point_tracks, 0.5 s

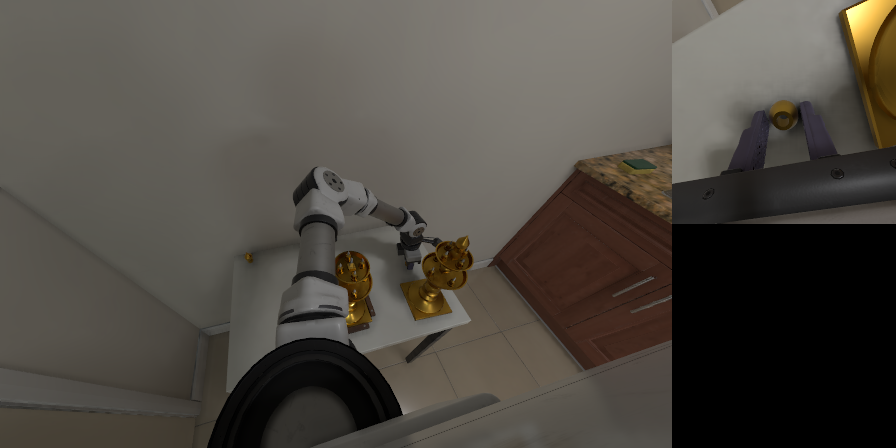R 278 146 857, 19 65 73, 3 74 -67, 33. Base. Head -14 48. Camera 748, 0 -67 -74
0: (409.6, 242.7, 0.769)
1: (406.1, 255.3, 0.875)
2: (409.4, 267.2, 0.839)
base: (0.000, 0.000, 0.000)
head: (-0.249, 0.838)

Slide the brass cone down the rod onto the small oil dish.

0: (410.6, 238.0, 0.752)
1: (407.8, 253.8, 0.851)
2: (409.6, 261.6, 0.828)
